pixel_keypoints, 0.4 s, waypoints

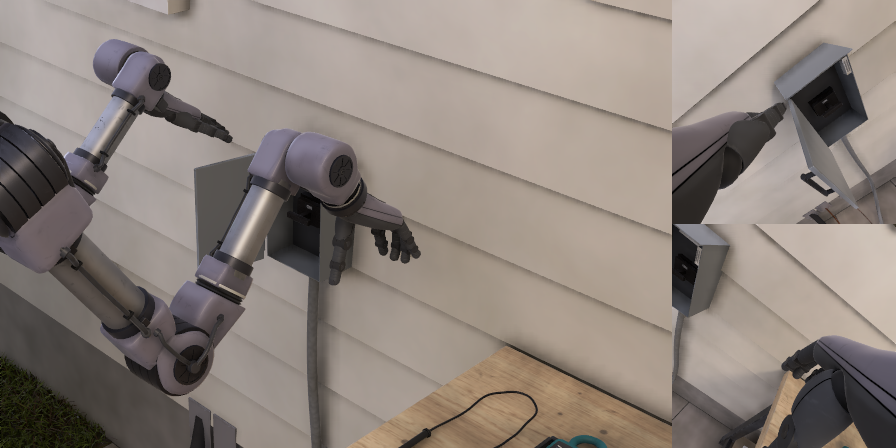R 39 58 1641, -2 89 45, 69 -31 65, 96, tips 15 -12 123, 26 105 124, 5 106 125, -16 106 122, -40 102 103. L -268 -111 1959, -2 89 45, -69 31 -65, 28, tips 56 -104 75, 30 -140 101, 5 -154 102, -20 -145 98, -44 -120 89. Base. Camera 1920, 2 -89 -45

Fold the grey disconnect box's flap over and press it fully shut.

R526447501496577501550538501 L343306501334408500358396502t500500500i500498497m500501501r500500500l499498497 B500503500
